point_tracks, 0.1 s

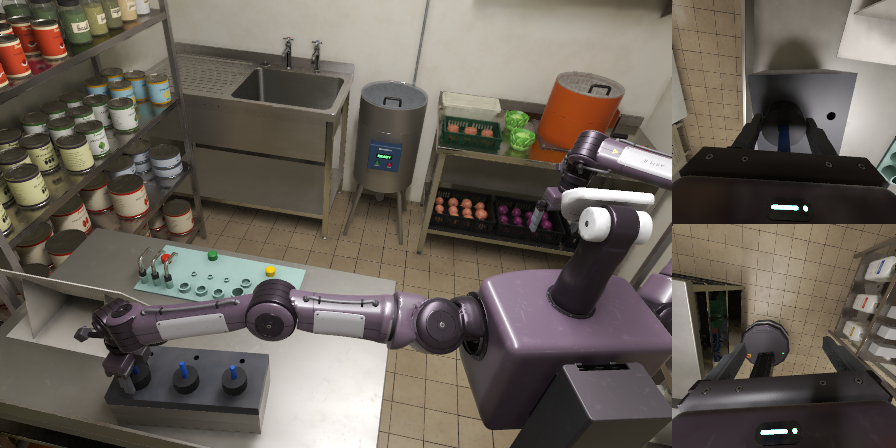R 616 8 1245, -6 78 63, 100 0 9, 110. L -466 355 1035, -6 77 63, 15 -62 77, 61. Base. Camera 1109, 6 -77 -63
0: (569.3, 190.8, 1.170)
1: (530.7, 225.7, 1.239)
2: (574.6, 225.7, 1.251)
10: (124.1, 343.3, 0.959)
11: (145.0, 359.2, 1.066)
12: (127.6, 389.8, 1.004)
base: (0.000, 0.000, 0.000)

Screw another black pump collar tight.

0: (569.4, 190.8, 1.170)
1: (530.8, 225.7, 1.239)
2: (574.6, 225.7, 1.251)
10: (124.3, 343.0, 0.960)
11: (146.4, 358.0, 1.069)
12: (126.4, 391.1, 1.001)
